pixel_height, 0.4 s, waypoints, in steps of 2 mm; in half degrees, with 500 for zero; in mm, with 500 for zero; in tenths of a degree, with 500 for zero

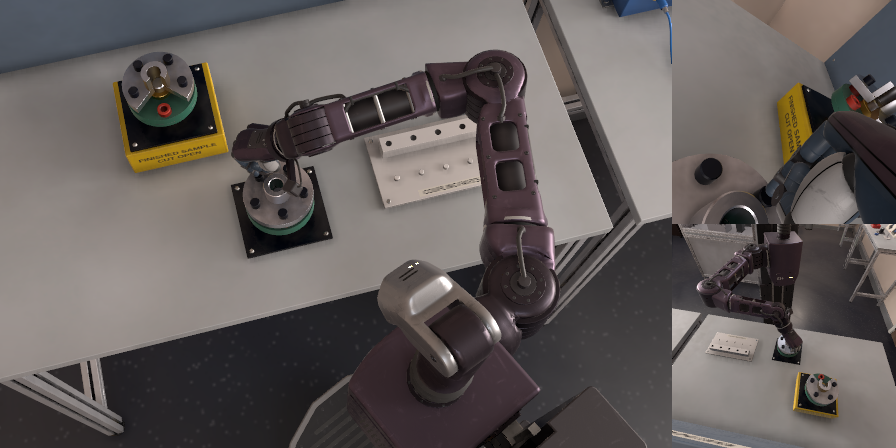R -131 1237 571, -2 100 0, -96 -2 29, 0, tips 18 37 67, 15 38 104, 5 37 62, -9 34 56, -19 32 50. Base. Camera 2195, 0 93 36, 100 0 0

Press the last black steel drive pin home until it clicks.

R265159499499500498500t500501501i499503501m500500500r500500501l500500500 B500500500
